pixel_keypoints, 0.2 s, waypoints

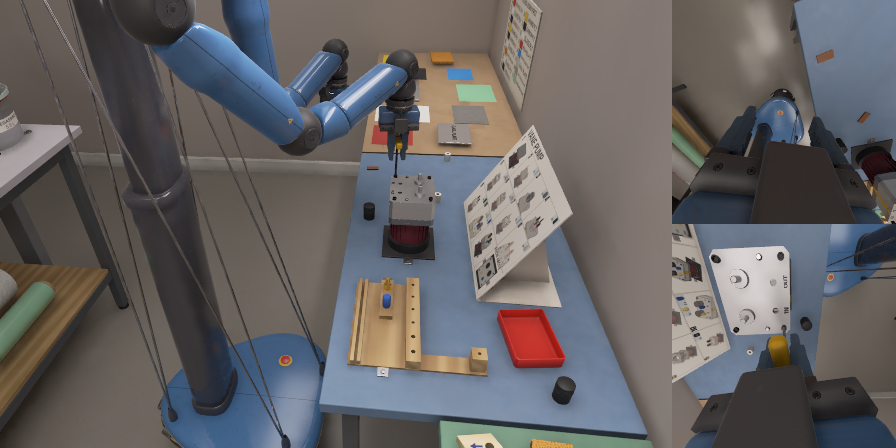R 156 -179 1240, 2 82 57, -100 3 0, 19. L 4 -322 1547, 2 81 58, 82 32 -48, 77. Base. Camera 1650, -3 -81 -59

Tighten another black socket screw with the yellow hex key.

R562328499563395497555393503 L499294501513354500488344501 B500501500
